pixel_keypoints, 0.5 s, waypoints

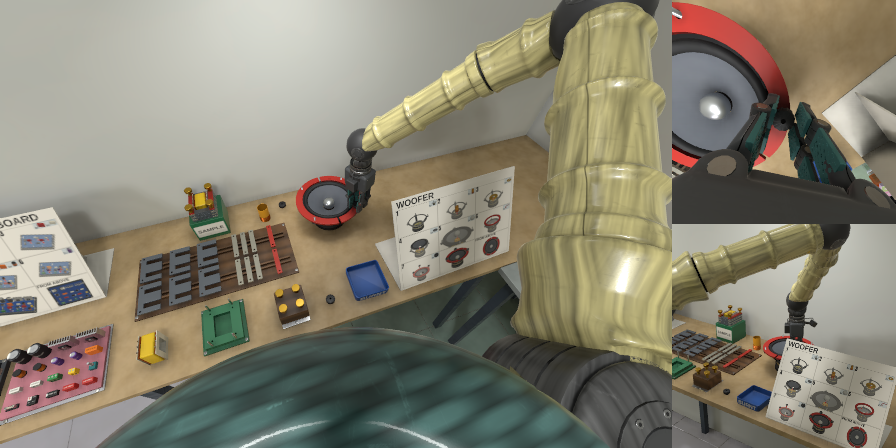R 72 -72 957, 0 61 79, 77 51 -40, 25. Base. Head -19 52. Camera 845, 0 -62 -79

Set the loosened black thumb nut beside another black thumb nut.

R523426501519458510522476492 B500500500
